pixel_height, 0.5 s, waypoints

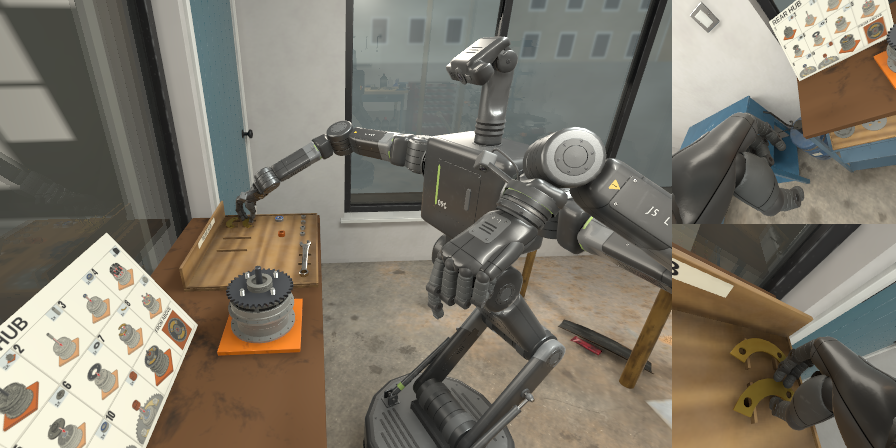R -344 587 1291, -4 98 17, -84 -13 53, 18, tips 15 30 124, 24 63 125, 6 63 125, -10 40 66, -22 39 60. L 168 316 409, 0 100 1, 93 0 38, 33, tips 15 -14 124, 15 -80 125, 6 -43 74, -10 -40 66, -21 -39 60. Base. Camera 617, 0 43 90, 100 0 0

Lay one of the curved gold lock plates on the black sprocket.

R247217030500500500489t500502500i500493500m500492500r500500500l500500500 L458303301500500500499t499500500m500500500r500500500l500500500 B500500500
